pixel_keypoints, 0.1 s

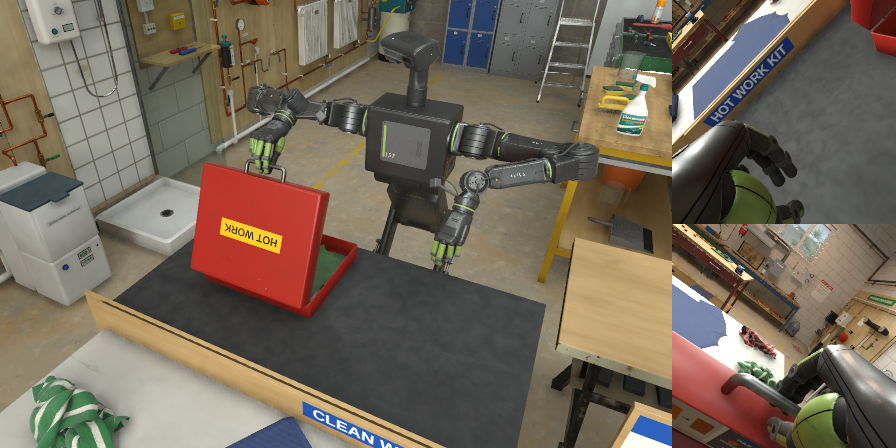R -188 -149 1310, -21 97 16, -41 6 -91, 8, tips 15 36 124, 23 59 125, 6 59 125, -10 40 66, -22 39 59. L 292 93 1324, -1 83 55, 59 -44 67, 21, tips 15 -29 124, 24 -65 125, 6 -64 125, -10 -40 66, -22 -39 60. Base. Camera 996, 1 -83 -56

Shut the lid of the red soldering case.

R439352500432417497429417502t500500500i500500500r500500499l500500500 L610493500609541502601555498t500499500i501500500m500500500r500500500l500500500 B498500500
